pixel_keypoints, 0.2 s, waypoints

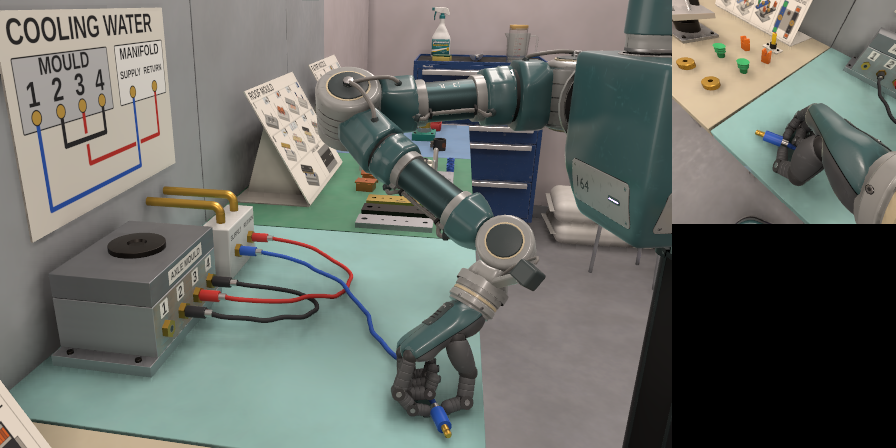R 116 229 717, 4 100 -4, -99 4 -12, 4, tips 18 32 106, 19 59 108, 6 44 75, -10 40 66, -22 40 59. Base. Camera 456, 0 -94 -34

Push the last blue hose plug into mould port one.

R593637501605788500589790501t500503500i500495500m500500500r500500500l501500500 B500500500
